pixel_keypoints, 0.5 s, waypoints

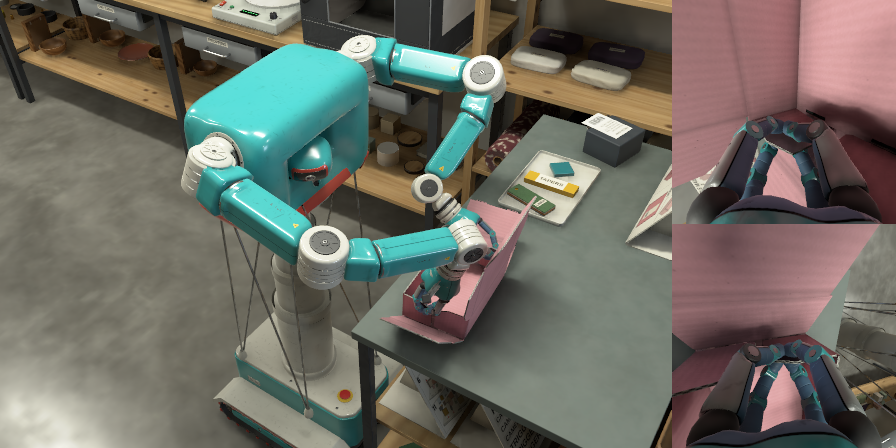R 194 182 1550, -29 69 67, -19 -73 66, 1, tips 0 -7 122, 7 0 123, 0 7 122, -8 0 123. L 361 70 1665, 70 71 3, -71 69 12, 0, tips 0 6 121, 7 0 122, 0 -8 122, -8 0 122. Base. Camera 1206, -6 -76 -65

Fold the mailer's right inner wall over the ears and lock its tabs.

R609570500589627501586618498t500529474i459497452m500464460r540496459 L610498514647551506651544506t500473475i461499457m500539456r539499458 B500500500
